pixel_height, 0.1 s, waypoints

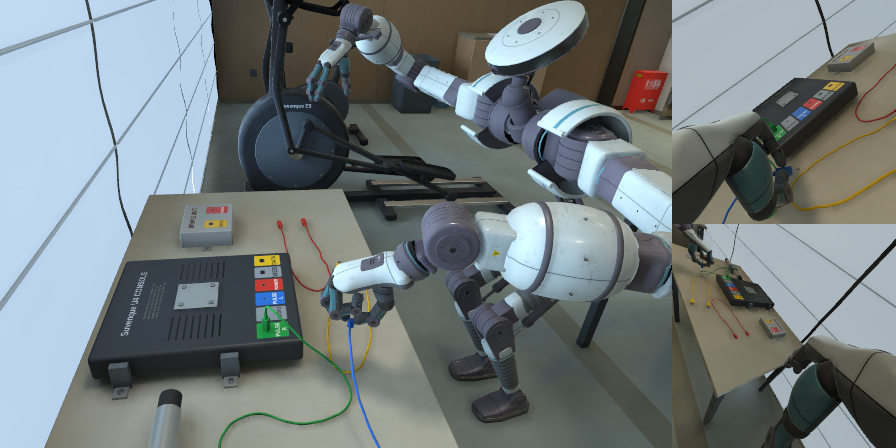R 2 345 1528, 0 100 0, -73 0 -68, 119, tips 21 -14 152, 30 130 154, 6 130 154. L 50 543 630, -10 99 3, 99 11 -6, 0, tips 23 -43 134, 27 -69 136, 9 -56 79. Base. Camera 635, 2 48 88, 100 -5 0

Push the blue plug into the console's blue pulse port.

R331093289500501500500t500500500i500500500m500500500 L323306106467506506500t504480490i504518489m500501501 B500500500
